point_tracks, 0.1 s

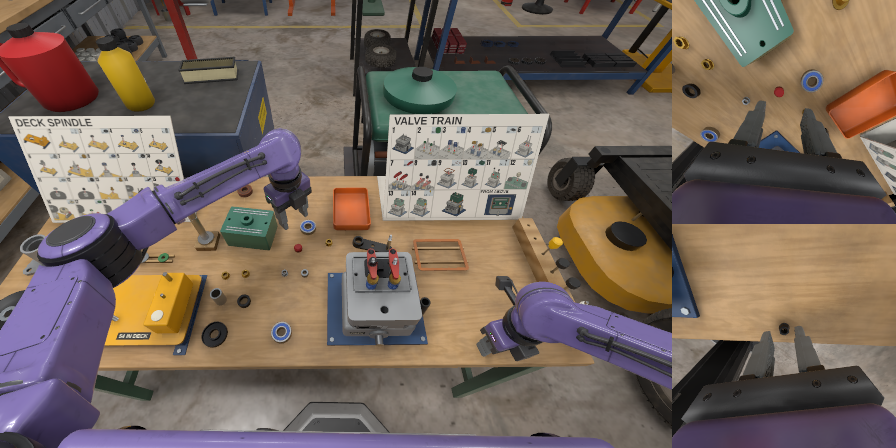R 339 265 642, 0 60 80, 97 -19 14, 31. L -107 -18 741, 0 60 80, 75 -54 39, 50. Base. Camera 715, 0 -60 -80
0: (518.4, 327.8, 0.545)
1: (480.2, 347.9, 0.638)
2: (501.2, 342.2, 0.645)
10: (285.8, 182.0, 0.644)
11: (303.3, 208.6, 0.755)
12: (280.8, 223.3, 0.727)
base: (0.000, 0.000, 0.000)

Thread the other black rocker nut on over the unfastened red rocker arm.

0: (513.3, 330.1, 0.562)
1: (476.7, 349.0, 0.655)
2: (497.6, 344.2, 0.661)
10: (285.8, 182.0, 0.645)
11: (303.4, 208.6, 0.755)
12: (280.9, 223.3, 0.727)
